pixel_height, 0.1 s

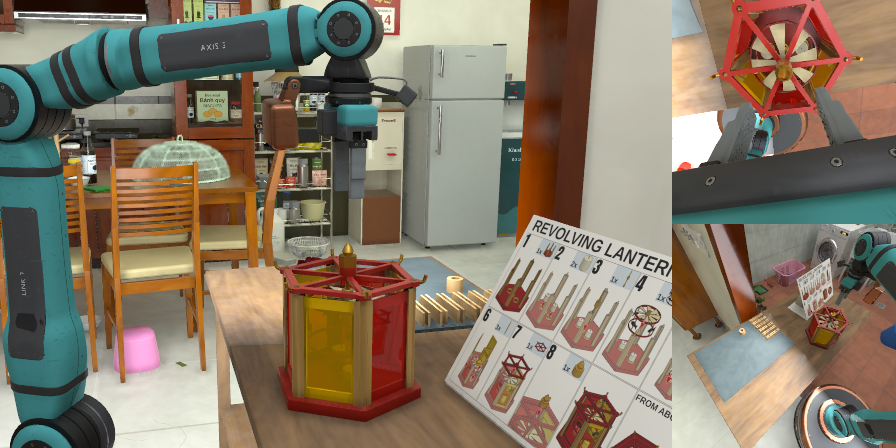R 20 171 1054, 0 100 0, 30 0 -95, 60. Camera 491, 0 21 98, 100 -1 0

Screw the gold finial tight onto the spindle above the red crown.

R348164352500500500500
